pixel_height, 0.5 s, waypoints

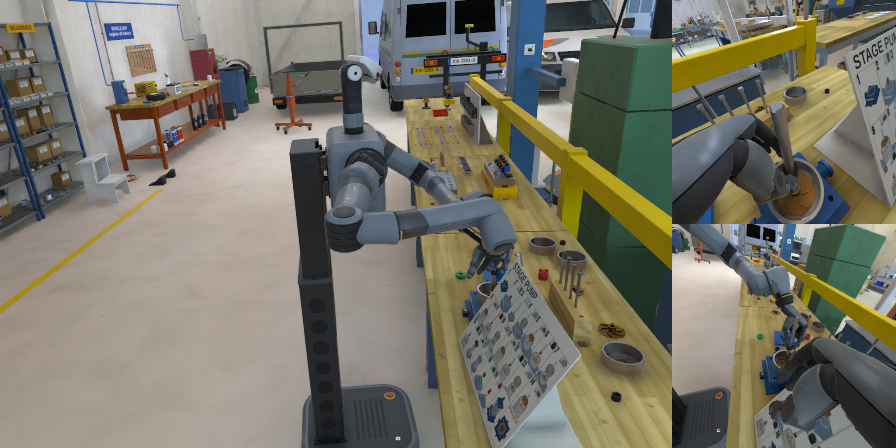R 328 651 1187, -33 91 26, 62 0 79, 24, tips 17 27 124, 25 67 124, 6 67 125, -13 40 66. L 454 761 1395, -26 90 -36, -91 -11 39, 8, tips 17 -29 124, 25 -61 125, 6 -45 64, -14 -43 57. Base. Camera 933, -3 38 92, 100 7 0

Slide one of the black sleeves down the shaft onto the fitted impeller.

R473270282500500500501t500500500i500501500m500501500r500500500 L494285109500500500492t502491498i499509497m500500500r500500500 B500500500
